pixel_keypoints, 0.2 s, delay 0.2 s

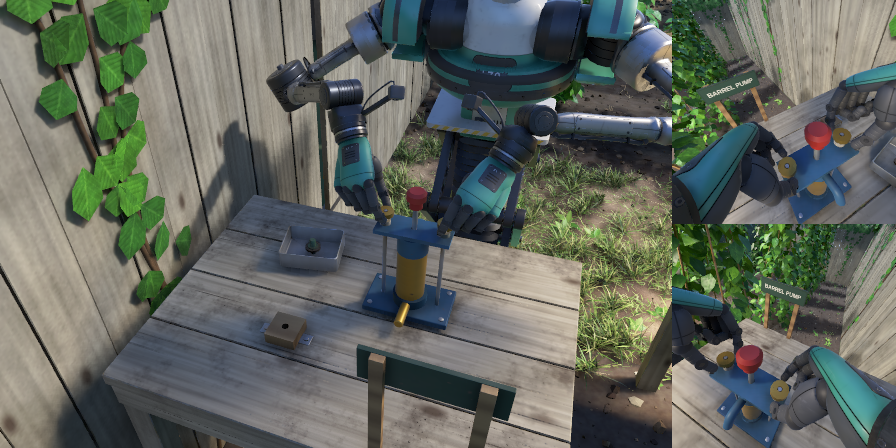R 87 -26 1014, 45 75 48, -22 61 -76, 19, tips 15 23 124, 15 71 125, 7 44 72, -10 41 62, -21 40 57. L 195 -3 979, -34 59 73, 48 -56 67, 20, tips 15 -23 124, 15 -71 126, 7 -44 71, -10 -40 62, -22 -40 56. Base. Camera 833, -3 -78 -62

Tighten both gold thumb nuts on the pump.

R518399496548469499544491494t500500500i500499500m500500502r500500503l500500502 L646427504615483506606504502t500500500i500500500m499500503r500500504l501501503 B500500500
